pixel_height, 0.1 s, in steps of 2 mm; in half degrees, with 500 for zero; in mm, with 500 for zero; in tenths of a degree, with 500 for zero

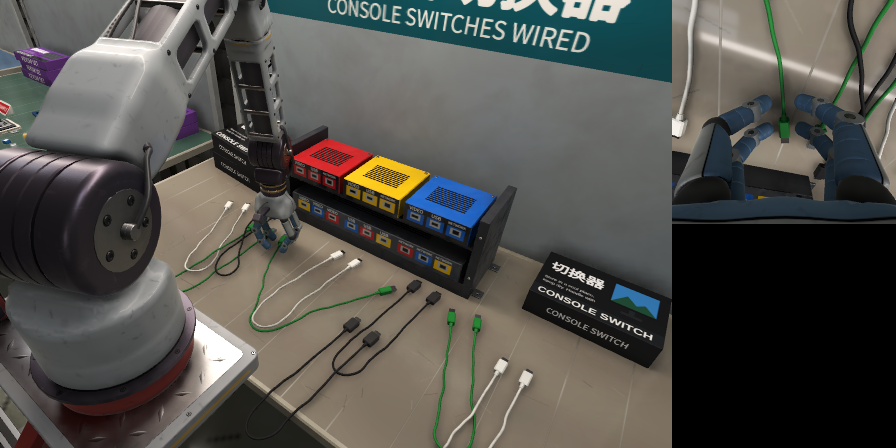R -131 657 812, 0 100 0, -95 0 32, 24, tips 18 -20 147, 18 20 146, -18 21 147, -18 -21 146. Base. Camera 1481, 1 59 80, 100 -2 0

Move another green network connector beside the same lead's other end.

R277244407500499500500t500500500i500500500m500501500r500500500 B500500500
